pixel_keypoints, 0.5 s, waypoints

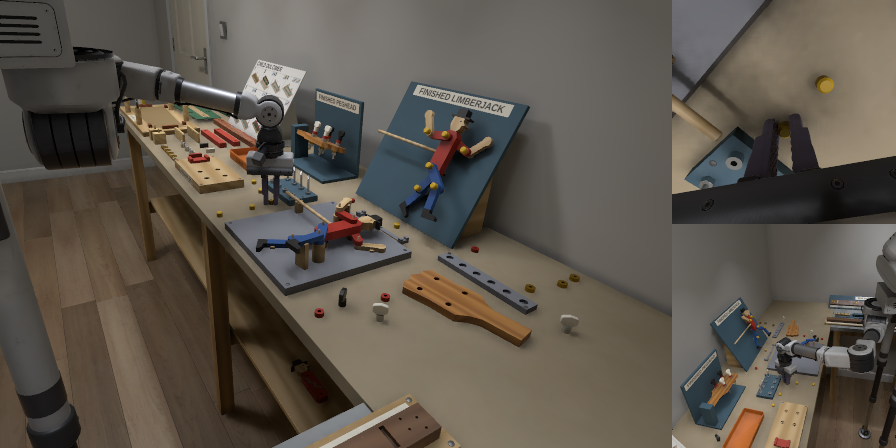R -166 -62 1113, -5 90 43, -100 -3 -6, 13. Base. Camera 440, 5 -90 -43

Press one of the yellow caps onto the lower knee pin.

R434378483438448484430447485 B500500500
